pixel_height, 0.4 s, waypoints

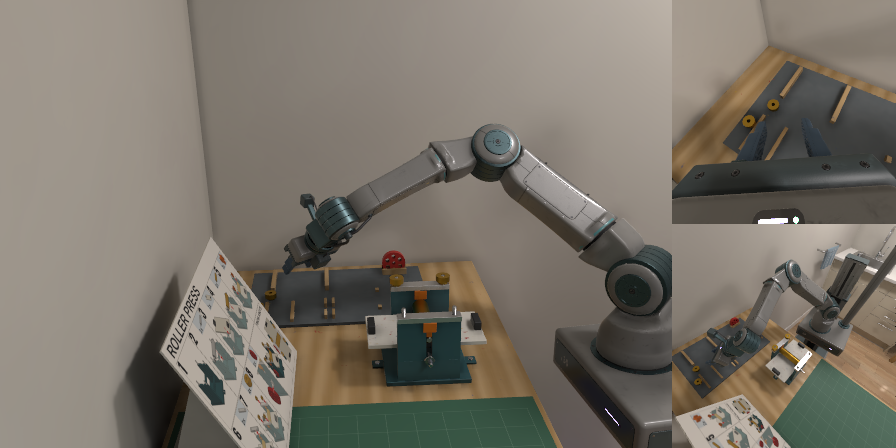R -111 634 1430, -42 70 58, 81 -1 59, 46. Base. Camera 753, -1 35 94, 100 4 0

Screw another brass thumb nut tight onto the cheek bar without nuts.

R273283053516489515500 B500500500
